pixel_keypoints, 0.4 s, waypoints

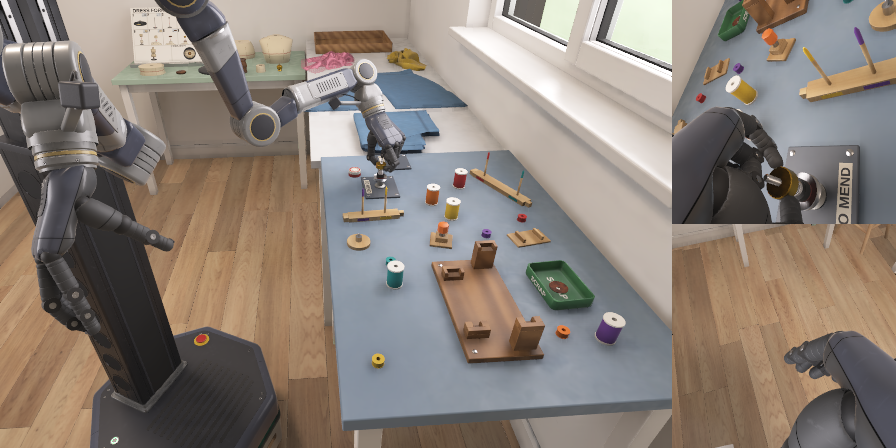R -235 65 499, 57 69 45, -51 72 -48, 96, tips 15 -12 123, 21 106 124, 4 106 125, -13 107 122, -28 104 102. L 118 -142 1137, 1 82 57, -60 -46 66, 16, tips 18 -25 107, 17 -67 108, 6 -45 63, -10 -44 55, -22 -42 51. Base. Camera 591, -1 -82 -57

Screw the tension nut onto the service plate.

R201473500328527500253648500 L546351501539416491549417510t500500500i500500500m500501508r500502505l501501504 B501500500
